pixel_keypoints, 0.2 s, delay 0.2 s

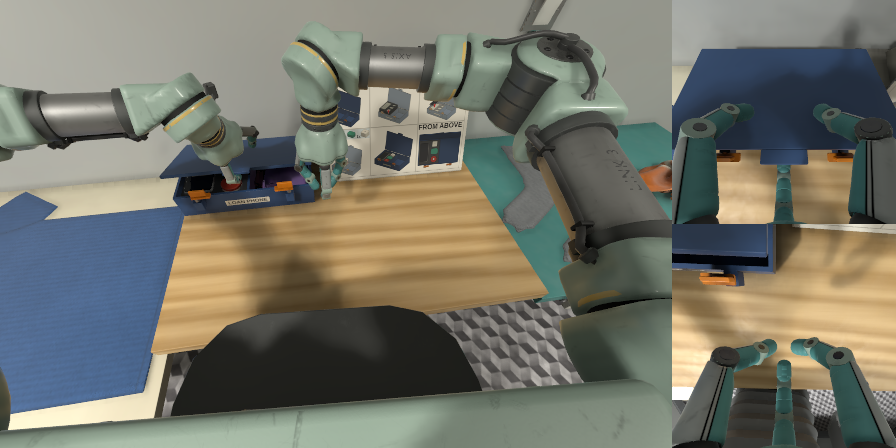R -26 -79 554, 0 59 81, 94 27 -20, 20, tips 0 -18 147, 15 9 147, -16 9 147. L -231 -156 602, -8 1 100, 80 -60 8, 77, tips 0 46 147, 40 -23 147, -40 -24 147. Base. Head -4 53. Camera 546, 0 -60 -80

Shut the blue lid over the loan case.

R484369499479440498495445501t500500500i500500500m500500500 L386399555419403544388437544t500501500i500500500m502501500 B500500500 E499500
